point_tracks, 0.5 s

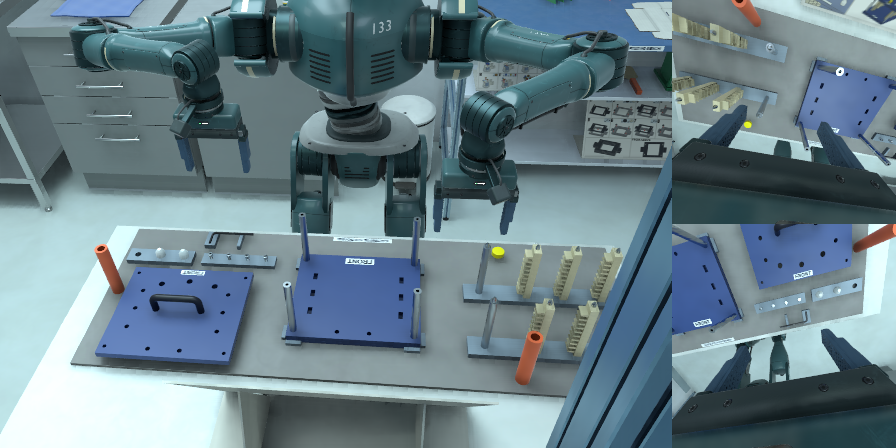R -224 -113 1105, 4 74 67, -99 -4 10, 100. L 226 1 976, 4 74 67, -99 -4 10, 99. Base. Camera 901, -4 -74 -67
0: (204.9, 108.1, 1.024)
1: (247.7, 164.2, 1.099)
2: (186.4, 162.5, 1.111)
10: (478.7, 165.8, 0.896)
11: (433.9, 222.3, 0.982)
12: (505.8, 224.9, 0.970)
base: (0.000, 0.000, 0.000)

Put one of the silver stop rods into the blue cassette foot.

0: (137.1, 147.2, 1.022)
1: (172.4, 200.2, 1.099)
2: (136.0, 199.1, 1.106)
10: (494.4, 193.5, 0.978)
11: (469.4, 244.2, 1.061)
12: (500.6, 245.5, 1.055)
